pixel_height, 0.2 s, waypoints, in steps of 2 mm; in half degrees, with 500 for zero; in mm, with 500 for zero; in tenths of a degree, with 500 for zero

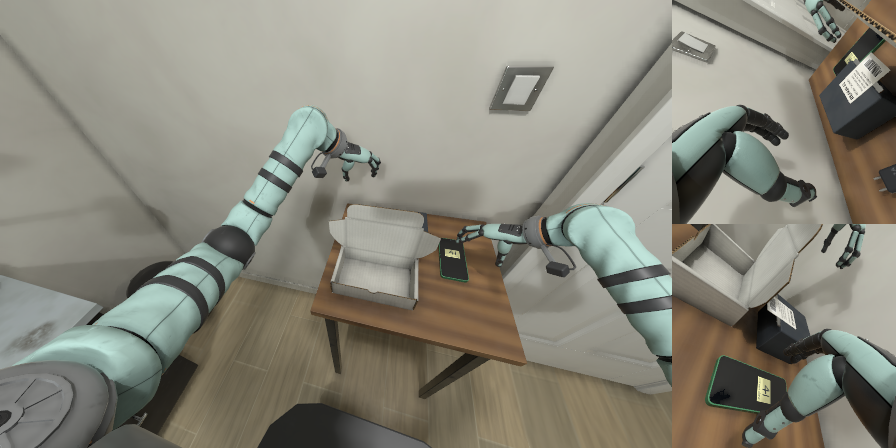R 335 458 344, -8 99 12, -74 -14 66, 81, tips 13 -10 103, 18 89 104, 3 90 105. L 50 339 518, 8 94 34, -99 13 -11, 59, tips 13 -5 105, 18 -75 106, 3 -78 105. Base. Camera 1352, -3 71 70, 100 4 0

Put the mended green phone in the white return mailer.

R467248437494475494500t500500500i500500500m500500500 L357191479501518506486t500487500i500508500m500506500 B500500500
